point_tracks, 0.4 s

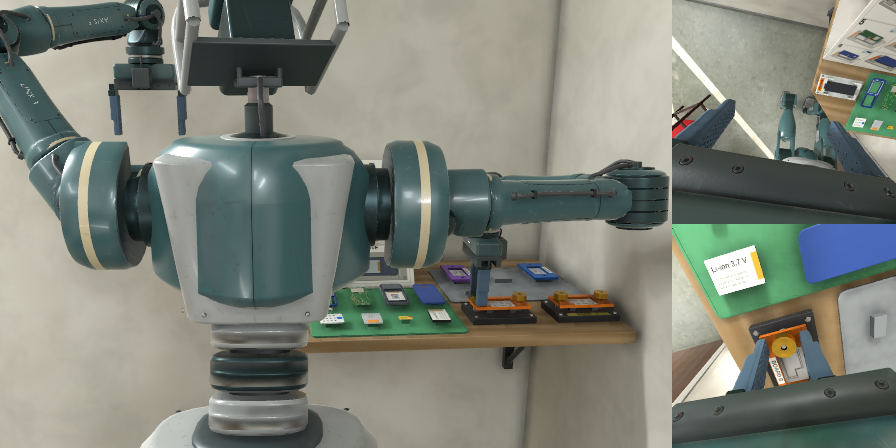R 277 138 1208, -1 97 23, -3 -23 97, 37. L -357 -183 1195, -1 97 24, 100 0 4, 110. Base. Camera 1312, 1 -97 -23
0: (481.3, 234.1, 1.180)
1: (481.4, 299.1, 1.180)
2: (473.8, 288.9, 1.236)
10: (145.1, 63.3, 1.167)
11: (183.3, 127.9, 1.198)
12: (114.9, 127.7, 1.193)
base: (0.000, 0.000, 0.000)

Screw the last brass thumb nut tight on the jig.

0: (483.3, 222.1, 1.169)
1: (484.9, 289.7, 1.158)
2: (474.3, 276.2, 1.235)
